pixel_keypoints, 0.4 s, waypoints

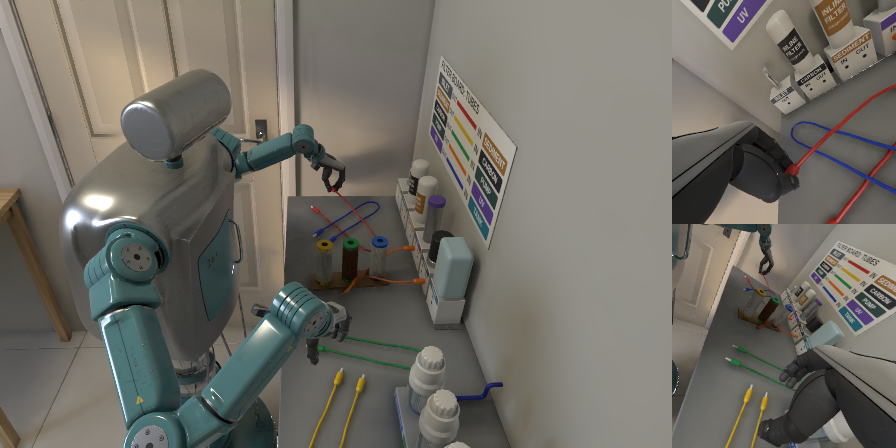R -20 240 942, -3 82 58, 55 -46 69, 58, tips 15 10 124, 21 83 125, 4 83 125. L -12 -121 1601, -6 80 60, -87 25 -42, 8, tips 15 -36 124, 20 -60 125, 5 -59 125. Base. Camera 928, 3 -81 -58

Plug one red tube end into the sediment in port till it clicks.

R490614500477701498501660502t500500500i500500500m500500500 L511401470506448477511448470t505462479i500525488m500515493 B500500500
